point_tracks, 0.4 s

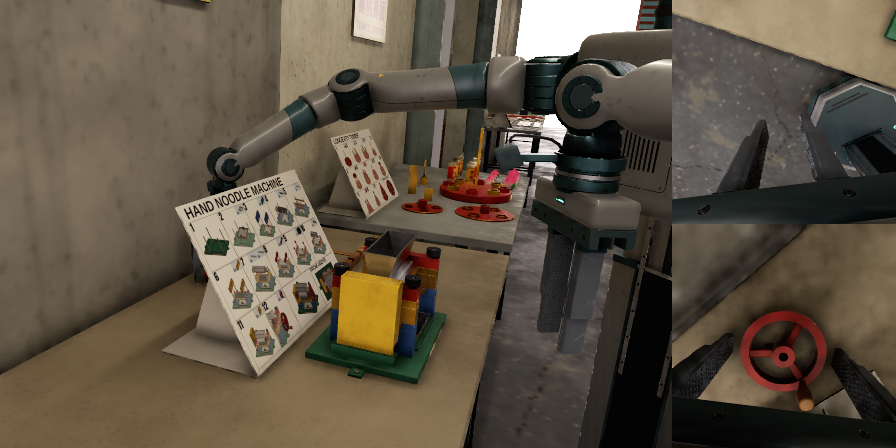R -258 116 1281, -5 96 27, 92 -6 38, 122. L 252 121 614, -5 96 27, -9 -27 96, 40. Base. Camera 483, 5 -96 -27
0: (225.0, 223.3, 1.248)
1: (194.7, 275.2, 1.254)
2: (254.8, 269.3, 1.308)
10: (576.3, 228.6, 0.581)
11: (546.4, 318.9, 0.642)
12: (571.9, 343.5, 0.585)
base: (0.000, 0.000, 0.000)

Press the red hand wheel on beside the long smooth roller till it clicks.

0: (225.0, 223.2, 1.248)
1: (208.7, 273.8, 1.266)
2: (241.7, 270.6, 1.296)
10: (576.2, 228.6, 0.581)
11: (546.3, 318.9, 0.642)
12: (571.8, 343.5, 0.585)
